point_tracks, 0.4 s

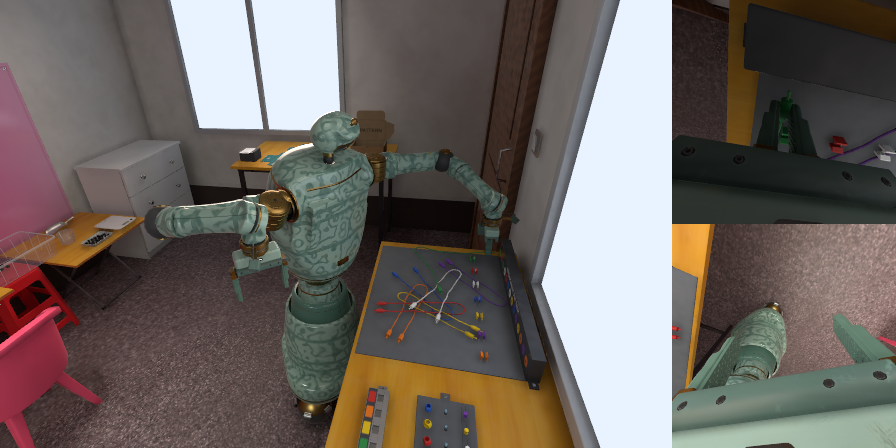R -190 169 959, 5 87 49, -92 24 -32, 110. L 594 104 1440, 9 88 47, -26 48 -84, 12. Base. Camera 860, -5 -87 -48
0: (254.8, 249.4, 0.900)
1: (286.1, 280.7, 0.980)
2: (237.1, 295.3, 0.938)
10: (490.3, 222.8, 1.383)
11: (487.2, 251.8, 1.427)
12: (486.6, 247.5, 1.454)
base: (0.000, 0.000, 0.000)

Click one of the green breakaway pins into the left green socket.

0: (254.8, 249.4, 0.900)
1: (286.0, 280.7, 0.979)
2: (237.1, 295.4, 0.937)
10: (493.5, 222.4, 1.383)
11: (490.0, 250.7, 1.432)
12: (489.4, 247.9, 1.449)
